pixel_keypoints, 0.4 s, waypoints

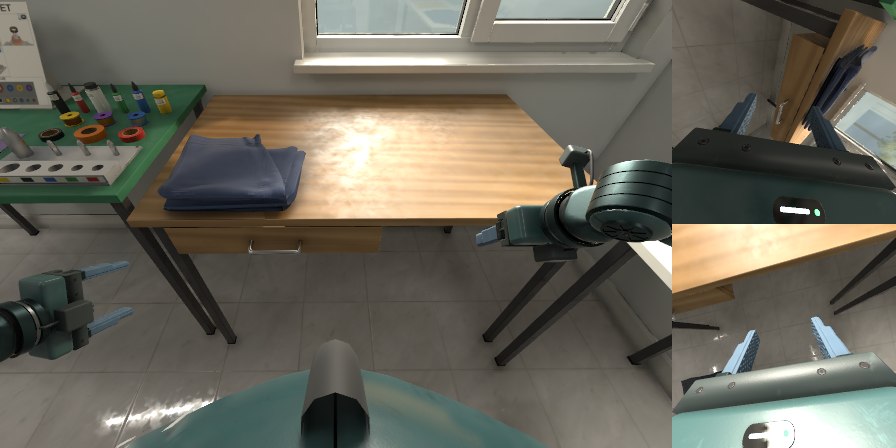R 282 25 476, 0 22 97, 100 0 0, 73. L -371 113 502, 25 -13 96, 0 -99 -13, 73. Base. Head 0 46. Camera 1227, 0 -70 -72

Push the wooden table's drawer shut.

done
